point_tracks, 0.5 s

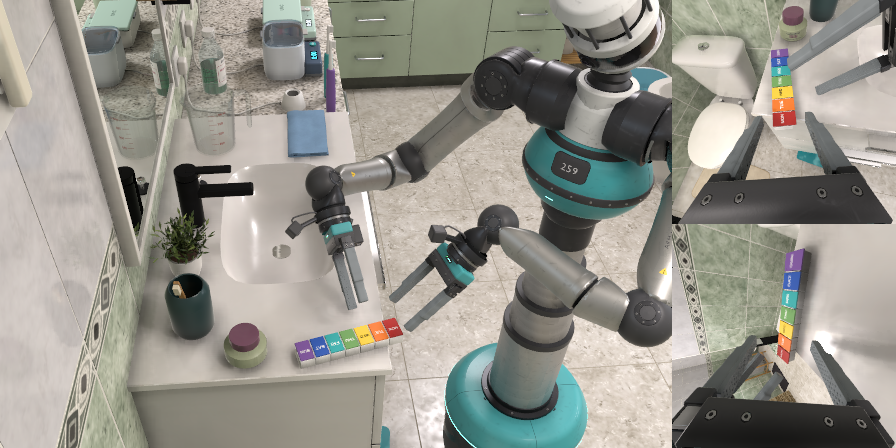R 37 138 1253, 27 94 -20, -19 26 95, 80. L 123 156 1235, -68 68 29, -31 -62 72, 61. Camera 1868, 0 -75 -66
0: (337.8, 236.5, 1.278)
1: (361.4, 294.1, 1.206)
2: (349.7, 302.5, 1.301)
10: (451.3, 265.3, 1.200)
11: (394.6, 293.6, 1.264)
12: (411.8, 325.5, 1.205)

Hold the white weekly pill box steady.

0: (337.9, 236.8, 1.278)
1: (359.0, 296.1, 1.225)
2: (352.0, 301.1, 1.282)
10: (444.8, 273.2, 1.207)
11: (388.8, 300.7, 1.271)
12: (405.6, 332.9, 1.213)
